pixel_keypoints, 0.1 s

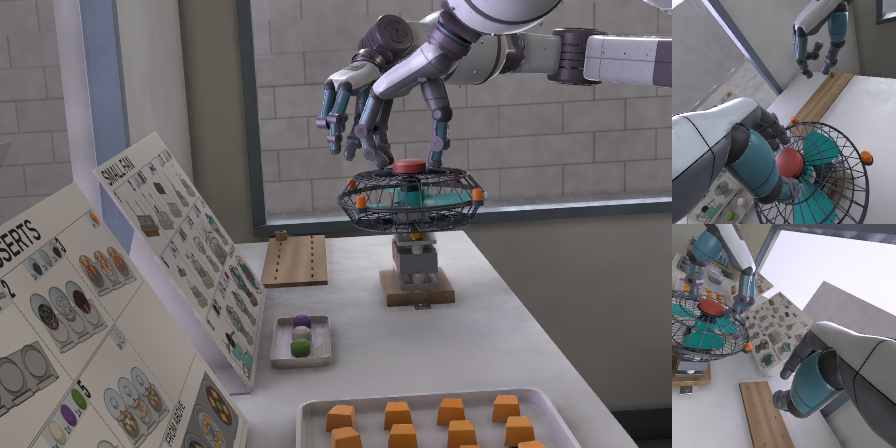R 12 -134 1557, -14 99 -8, -57 -15 -81, 10, tips 22 37 153, 24 80 155, 8 54 93. L 109 -103 1344, 5 98 20, 91 4 -41, 58, tips 21 -19 153, 34 -97 155, 9 -97 155. Base. Camera 386, -5 -98 -20

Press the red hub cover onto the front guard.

R515282500512386501500379499t500500500i500500500m500500500 L569271500597393499546393500t500500500i500500500m500500500 B500500500
